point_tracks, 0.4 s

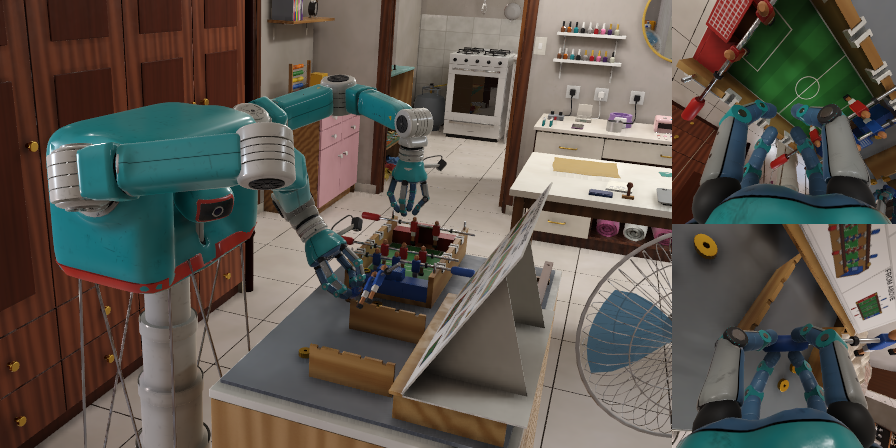R 29 128 1352, 54 82 -17, -44 10 -89, 21, tips 0 -19 121, 20 0 123, 0 16 123, -15 0 122. L 173 -37 1695, -4 94 34, 92 17 -35, 26, tips 0 20 123, 20 0 123, 0 -20 123, -20 0 123. Base. Camera 675, 4 -94 -33
0: (317.0, 237.5, 1.373)
1: (354.2, 286.3, 1.371)
2: (345.4, 290.3, 1.334)
3: (0.000, -0.019, 0.121)
4: (0.020, 0.000, 0.123)
5: (0.000, 0.016, 0.123)
6: (-0.015, 0.000, 0.122)
10: (409.7, 160.6, 1.654)
11: (414.9, 209.6, 1.687)
12: (396.8, 206.6, 1.703)
13: (0.000, 0.020, 0.123)
14: (0.020, 0.000, 0.123)
15: (0.000, -0.020, 0.123)
16: (-0.020, 0.000, 0.123)
base: (0.000, 0.000, 0.000)

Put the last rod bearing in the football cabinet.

0: (331.4, 239.6, 1.412)
1: (375.4, 279.6, 1.401)
2: (368.9, 284.6, 1.380)
3: (0.000, 0.004, 0.107)
4: (-0.018, 0.000, 0.094)
5: (0.000, -0.020, 0.094)
6: (0.018, 0.000, 0.095)
10: (409.7, 160.6, 1.654)
11: (415.0, 209.6, 1.687)
12: (396.6, 206.5, 1.703)
14: (0.020, 0.000, 0.124)
16: (-0.021, 0.000, 0.123)
